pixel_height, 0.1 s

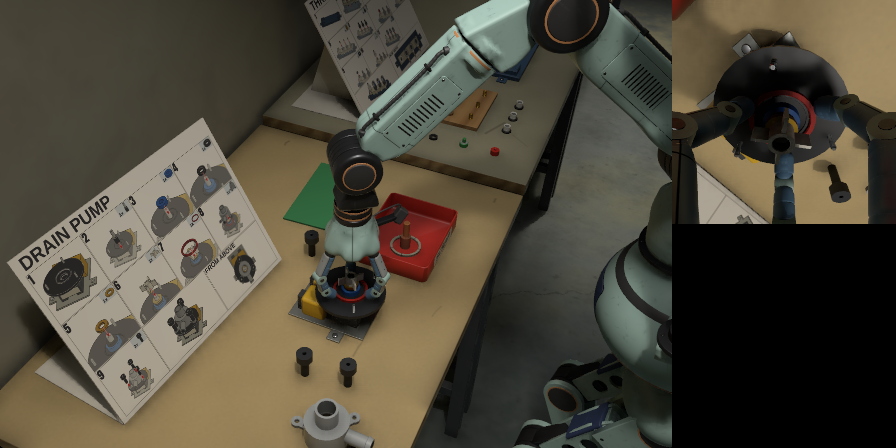R 29 901 892, 0 100 0, -1 0 -100, 55, tips 0 -36 147, 31 18 147, -31 18 147. Base. Camera 976, 0 65 76, 100 -1 0

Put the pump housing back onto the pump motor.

R350275092500500500499t500500500i500500500m499500500 B500500500
